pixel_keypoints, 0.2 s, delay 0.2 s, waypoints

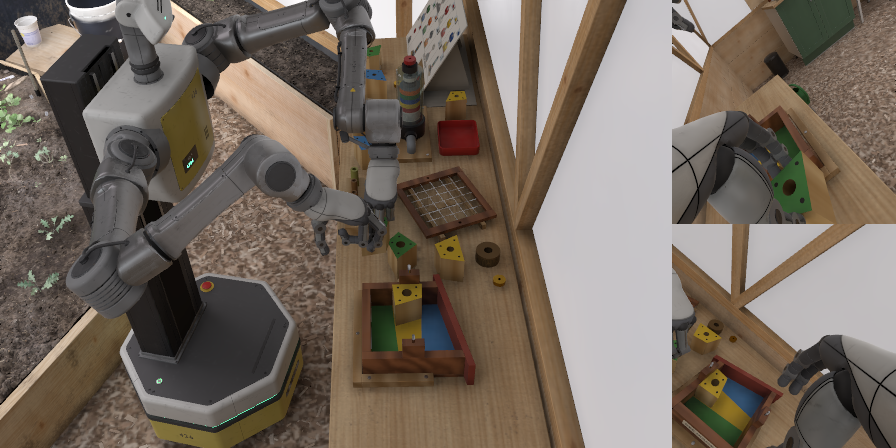R 20 36 1310, 7 72 69, 99 -12 2, 66, tips 12 10 134, 25 92 135, 7 92 135, -11 43 71. L 89 -1 1595, 7 72 69, 8 -70 71, 45, tips 13 -19 134, 26 -82 136, 7 -77 135, -11 -46 60. Base. Camera 1268, -7 -72 -69

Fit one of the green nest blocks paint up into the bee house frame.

R507453500486533500536523500t500499500i501500500m500500500r500500500 L539486448539537448544561452t502478496i499512498m499511497r500501501 B500500500
